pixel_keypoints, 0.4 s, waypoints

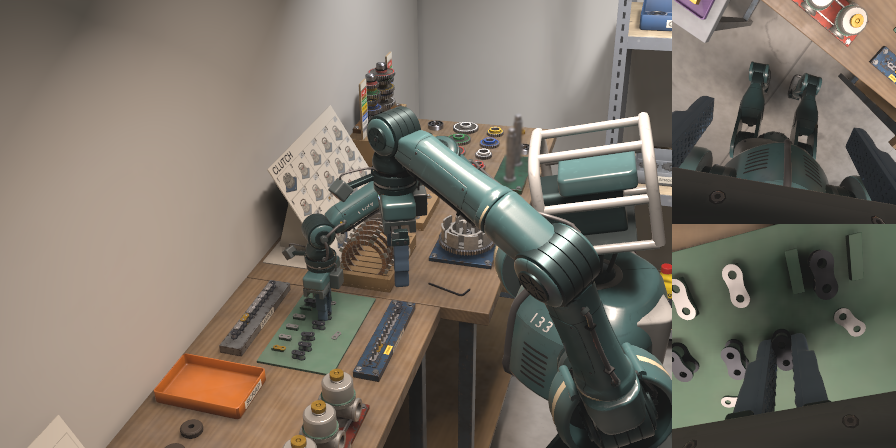R -25 197 1969, 6 87 48, 34 -47 81, 14. L 94 51 1347, 6 87 48, -4 -48 88, 110. Base. Camera 1140, -6 -87 -48

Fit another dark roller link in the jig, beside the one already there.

R484552496486624499490616493 B500500500
